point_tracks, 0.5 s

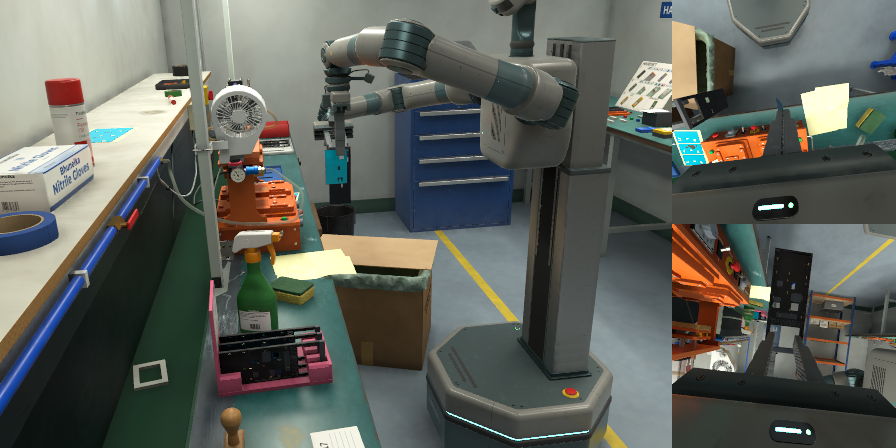R 10 -225 1905, 13 62 -77, 99 -8 11, 35. L 12 -203 1677, 4 94 33, 12 32 -94, 0. Base. Camera 632, -3 -94 -33
0: (333.1, 132.1, 1.998)
1: (329.4, 152.1, 1.902)
2: (346.8, 150.9, 1.908)
10: (337.9, 106.2, 1.638)
11: (339.9, 150.5, 1.668)
12: (339.0, 149.0, 1.687)
base: (0.000, 0.000, 0.000)

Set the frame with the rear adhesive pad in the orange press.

0: (329.0, 158.3, 1.958)
1: (323.5, 166.8, 1.841)
2: (343.7, 165.6, 1.848)
10: (337.2, 105.7, 1.642)
11: (339.0, 149.9, 1.672)
12: (338.1, 148.4, 1.691)
